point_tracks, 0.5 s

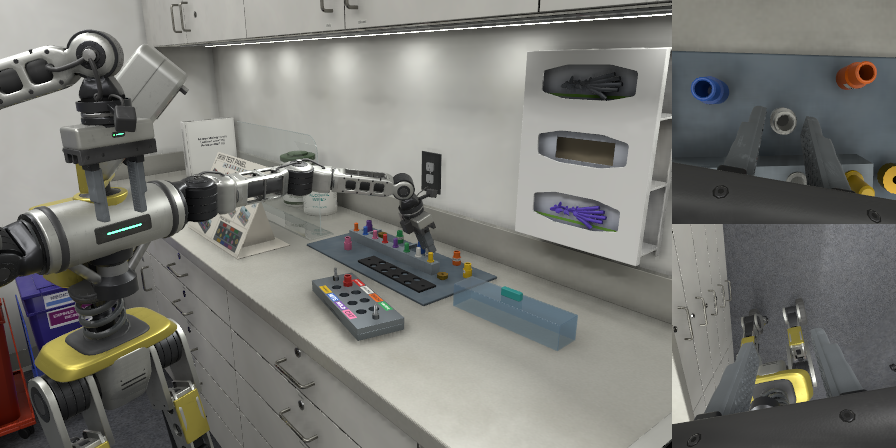R -306 -23 770, 4 95 31, -63 26 -73, 47. L 267 66 1570, 41 81 42, 38 27 -88, 32. Base. Camera 610, -4 -95 -31
0: (106.5, 122.2, 0.733)
1: (141.4, 201.6, 0.795)
2: (98.4, 212.8, 0.746)
10: (412.7, 211.9, 1.519)
11: (431.8, 248.5, 1.547)
12: (422.4, 243.0, 1.593)
base: (0.000, 0.000, 0.000)

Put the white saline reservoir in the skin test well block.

0: (106.3, 122.2, 0.733)
1: (141.3, 201.6, 0.795)
2: (98.3, 212.8, 0.746)
10: (413.3, 213.9, 1.522)
11: (432.5, 250.3, 1.550)
12: (423.1, 244.7, 1.596)
